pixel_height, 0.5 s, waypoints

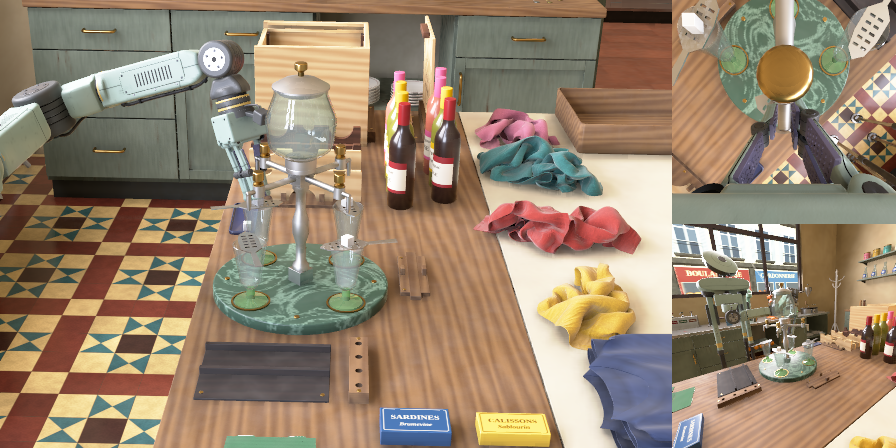R -134 693 1666, 27 92 -28, -72 0 -70, 16. Base. Camera 858, 1 42 91, 100 -2 0

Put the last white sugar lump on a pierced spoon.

R256188165500500500506 B500500500
